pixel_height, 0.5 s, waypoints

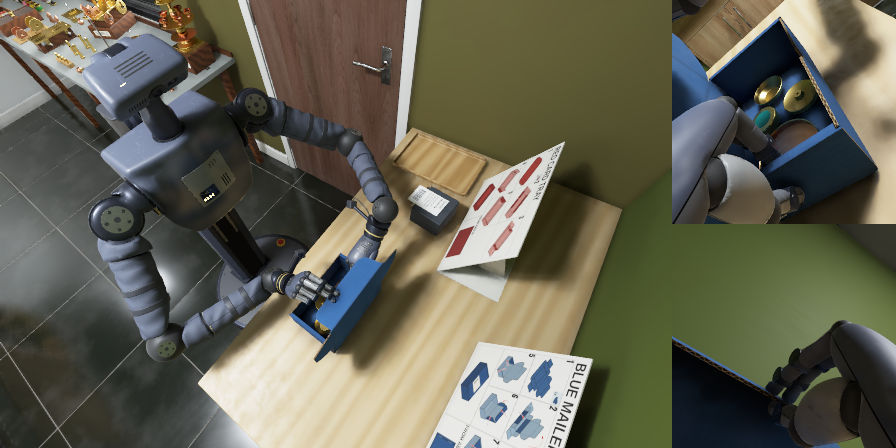R -80 767 272, 86 6 -50, 6 -100 -3, 1, tips 13 41 123, 22 56 127, 4 59 126, -10 43 55, -22 42 51. L -26 920 410, -10 99 -13, 59 17 79, 4, tips 13 -32 124, 18 -50 125, 6 -51 123, -10 -43 56, -22 -42 51. Base. Camera 969, -8 84 53, 100 9 0

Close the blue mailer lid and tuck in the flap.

R328291222509501514499t501503499i500497499m501497499r500500500l500500500 L355269048499500501496t500497499i500502499m500501499r500500500l501500501 B500500500
